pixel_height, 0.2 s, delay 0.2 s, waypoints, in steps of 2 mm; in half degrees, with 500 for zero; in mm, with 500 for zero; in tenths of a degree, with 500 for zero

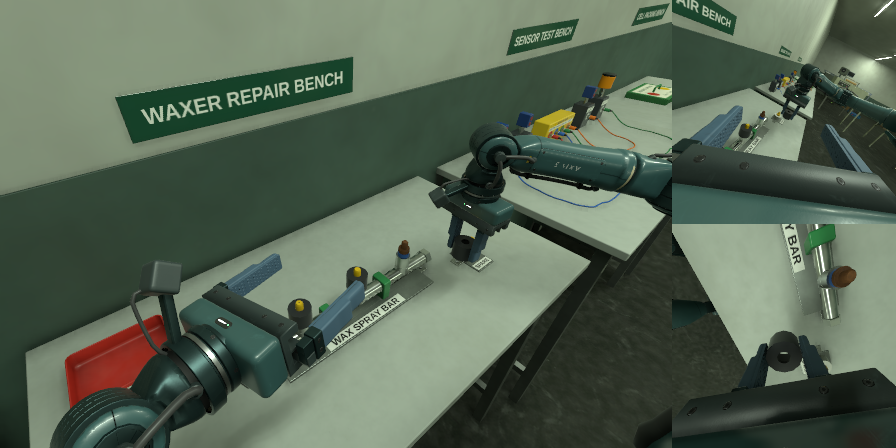R 245 431 499, -1 100 -1, -54 0 84, 41. L -31 272 263, 59 7 80, 80 -20 -57, 110. Base. Camera 1419, 0 60 80, 100 1 0

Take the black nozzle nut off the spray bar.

R462278454500504500490 L308278574 B500500500
